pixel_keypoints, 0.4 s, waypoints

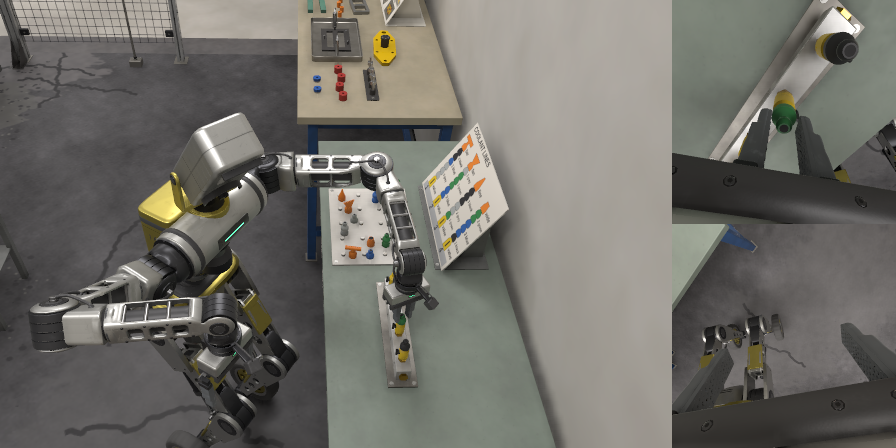R -215 311 1247, -3 72 70, -50 59 -63, 110. L 175 240 1629, -3 72 70, -90 28 -32, 26. Base. Camera 2193, 3 -72 -70

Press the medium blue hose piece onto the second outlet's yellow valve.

R388676500 L570569498557618498572610498 B500500500
